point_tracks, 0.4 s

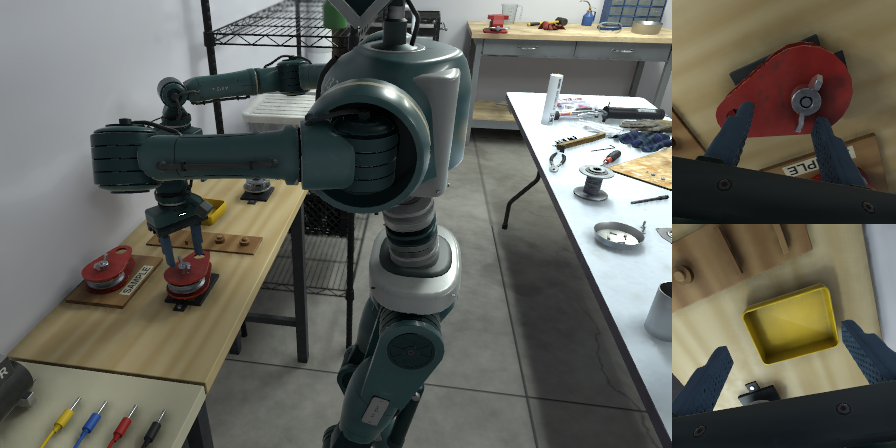R -388 -130 1295, 0 87 49, -95 -16 28, 100. L -320 65 1066, 1 87 49, -72 35 -60, 54. Base. Camera 669, 0 -87 -49
0: (176.9, 127.4, 1.236)
1: (204.4, 175.6, 1.278)
2: (164.0, 169.2, 1.312)
10: (174.1, 203.1, 1.007)
11: (167.5, 260.5, 1.044)
12: (198.9, 247.1, 1.088)
base: (0.000, 0.000, 0.000)

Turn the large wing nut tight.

0: (177.1, 127.5, 1.236)
1: (204.5, 175.8, 1.279)
2: (164.2, 169.3, 1.312)
10: (194.1, 196.1, 1.027)
11: (190.3, 254.3, 1.059)
12: (213.6, 238.1, 1.115)
